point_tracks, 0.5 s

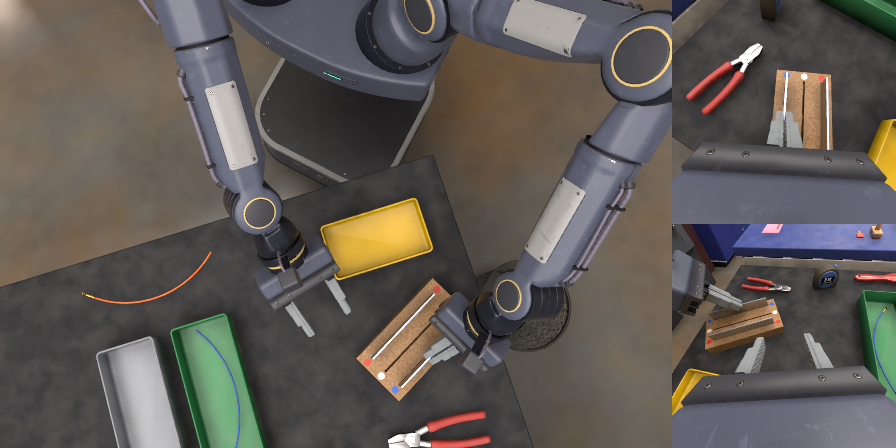R -16 143 808, 43 76 49, -85 52 -6, 55. L 161 213 856, -42 53 73, -71 -69 9, 2. Camera 938, -1 -13 -99
0: (288.1, 259.0, 0.749)
1: (345.4, 302.3, 0.810)
2: (304.0, 328.2, 0.806)
10: (478.9, 324.3, 0.768)
11: (428.2, 348.1, 0.857)
12: (438.0, 357.7, 0.855)

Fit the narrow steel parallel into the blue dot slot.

0: (288.1, 259.1, 0.749)
1: (345.5, 302.4, 0.810)
2: (304.0, 328.2, 0.806)
10: (477.3, 323.6, 0.770)
11: (427.5, 348.0, 0.859)
12: (436.6, 356.8, 0.857)
